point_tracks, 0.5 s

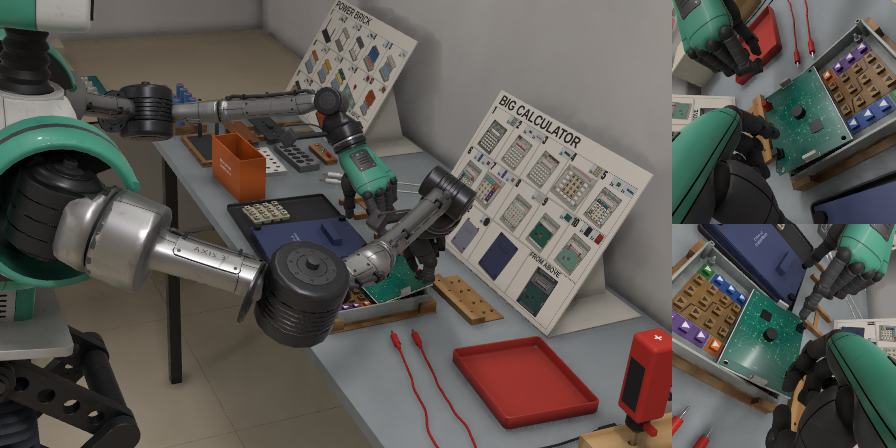R 132 83 1508, 12 86 49, -30 -44 85, 4, tips 17 33 106, 18 61 108, 6 43 74, -10 40 66, -21 39 59. L 55 3 1658, 11 85 52, -52 -40 76, 72, tips 15 12 123, 15 -105 124, 6 -43 74, -10 -40 65, -21 -39 59. Base. Camera 1618, 5 -90 -44
0: (412.7, 209.5, 1.449)
1: (421.7, 279.4, 1.498)
2: (415.9, 272.0, 1.518)
3: (0.017, 0.033, 0.106)
4: (0.018, 0.061, 0.108)
5: (0.006, 0.043, 0.074)
6: (-0.010, 0.040, 0.066)
7: (-0.021, 0.039, 0.059)
10: (360.0, 163.9, 1.596)
11: (352.5, 214.7, 1.693)
12: (381.1, 235.6, 1.624)
13: (0.015, 0.012, 0.123)
14: (0.015, -0.105, 0.124)
15: (0.006, -0.043, 0.074)
16: (-0.010, -0.040, 0.065)
17: (-0.021, -0.039, 0.059)
base: (0.000, 0.000, 0.000)

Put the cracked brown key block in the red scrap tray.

0: (412.7, 209.5, 1.449)
1: (428.9, 288.5, 1.473)
2: (409.2, 263.5, 1.542)
3: (0.018, -0.008, 0.124)
4: (0.015, 0.104, 0.124)
10: (360.0, 163.9, 1.596)
11: (352.4, 214.6, 1.693)
12: (381.1, 235.6, 1.623)
13: (0.016, 0.012, 0.123)
14: (0.016, -0.105, 0.124)
15: (0.006, -0.044, 0.074)
